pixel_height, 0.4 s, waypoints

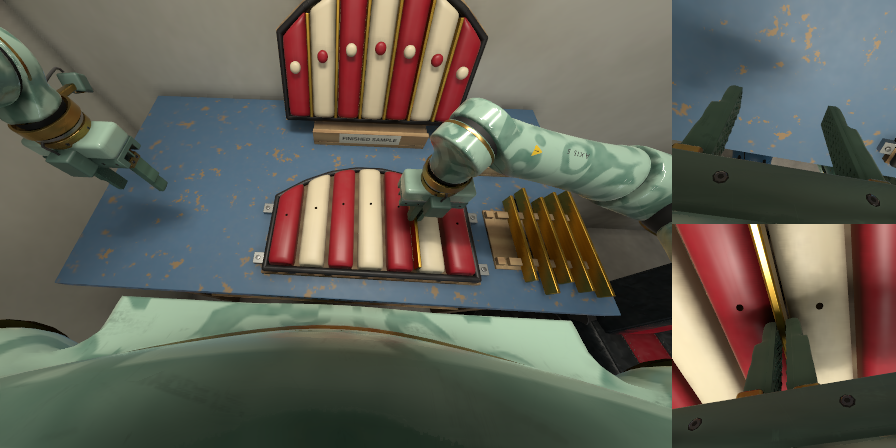R 167 420 210, 0 100 0, 100 0 -6, 6. L -364 346 239, 0 100 0, 100 0 -6, 68. Base. Head 3 66. Camera 472, 0 91 41, 100 0 0

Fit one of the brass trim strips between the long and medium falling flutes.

R414215047500500500494 L138182126499501500500 B500500500
